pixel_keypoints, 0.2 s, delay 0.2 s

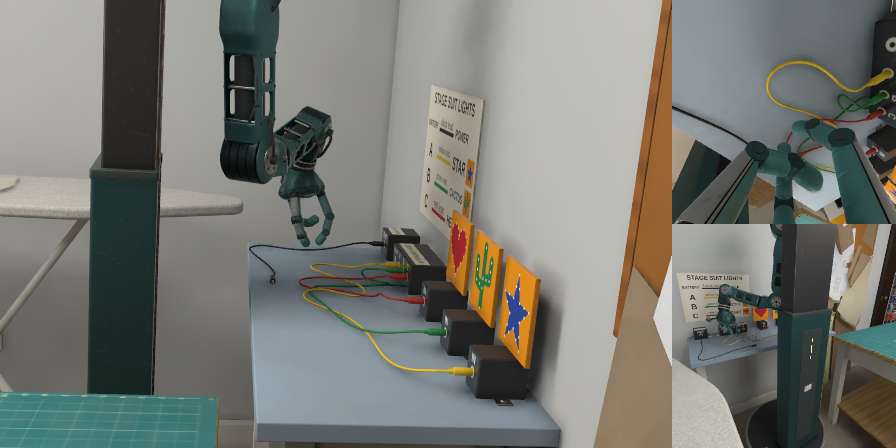R -57 33 1847, 15 99 -6, 62 -14 -77, 29, tips 0 29 107, 17 10 152, -17 10 153. Base. Camera 491, 7 -98 -21

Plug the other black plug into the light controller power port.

R446446467446534463450530461t500500499i500500500m500500500 B500500500
